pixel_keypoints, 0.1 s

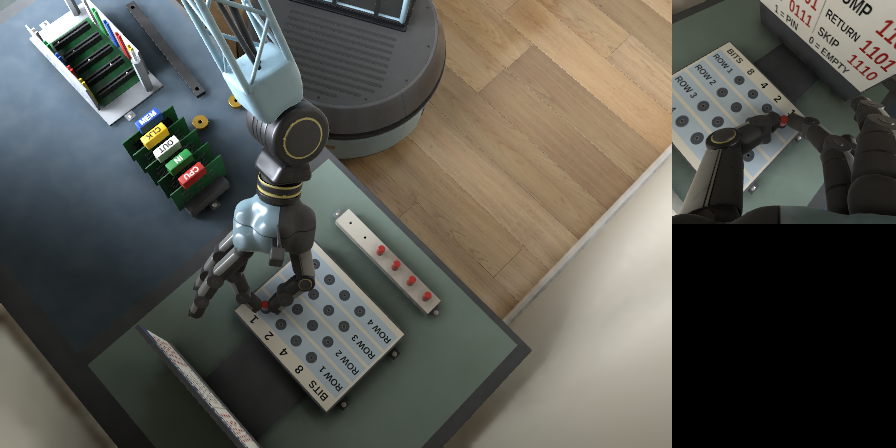R -105 112 922, -16 85 50, -99 -11 -12, 5, tips 0 -16 175, 30 96 176, 0 13 178, -30 98 176. Base. Camera 1783, 4 -30 -95

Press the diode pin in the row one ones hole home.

R438510502435612502422611503t500518492i500500500m500471485r500500500
